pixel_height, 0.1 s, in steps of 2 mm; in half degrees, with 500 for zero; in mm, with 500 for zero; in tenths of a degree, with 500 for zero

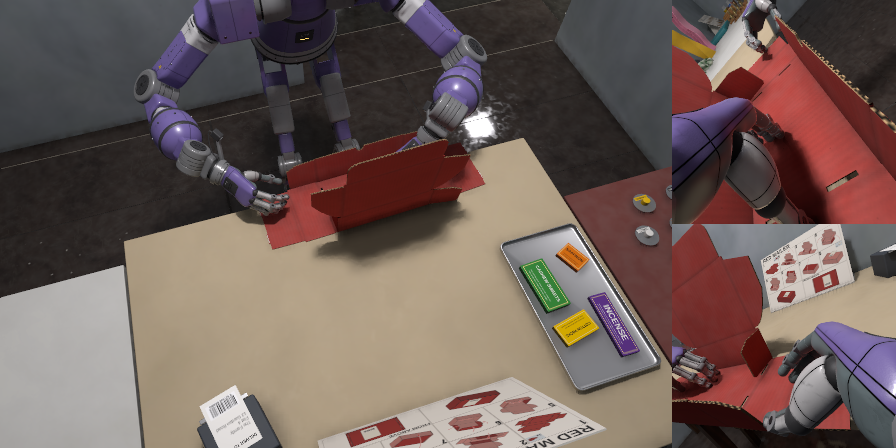R -158 1046 730, 85 47 23, 32 -12 -94, 45, tips 15 17 125, 21 77 126, 4 77 126, -13 77 121. L 150 1074 767, 5 98 -18, 92 2 39, 96, tips 16 11 122, 21 -101 125, 4 -106 125, -13 -107 122. Base. Camera 1889, -2 86 52, 100 2 0

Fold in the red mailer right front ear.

R274172419491499496499t500500500i500500500m500500500r500500500 L401184401502500498489t503498500i503506501m501500500r500500500
